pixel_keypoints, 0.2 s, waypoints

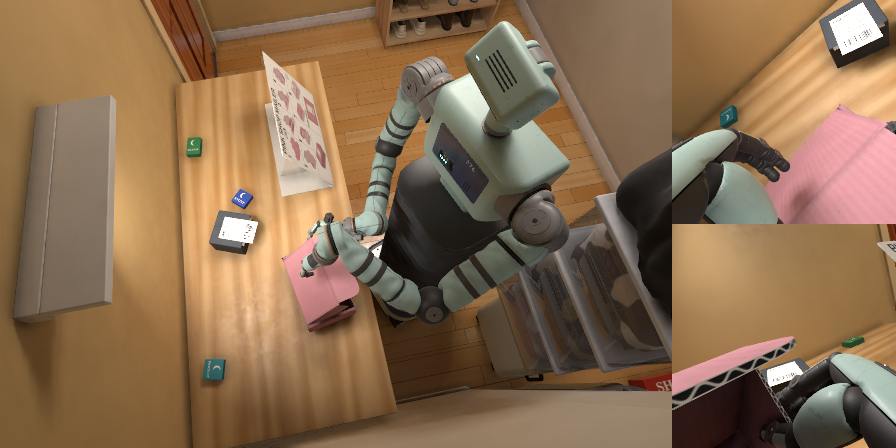R -76 62 1249, -67 73 14, -73 -68 10, 0, tips 13 31 104, 19 45 105, 4 42 105. L -40 114 1119, 31 25 92, 88 -45 -17, 61, tips 12 -3 104, 18 -76 105, 3 -76 105. Base. Camera 1300, -2 -38 -93

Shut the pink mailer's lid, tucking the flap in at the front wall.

R500486500478533500471524500t499503499i499498499m500499500 L471550513500551512473572513t500500500i500500500m500500500
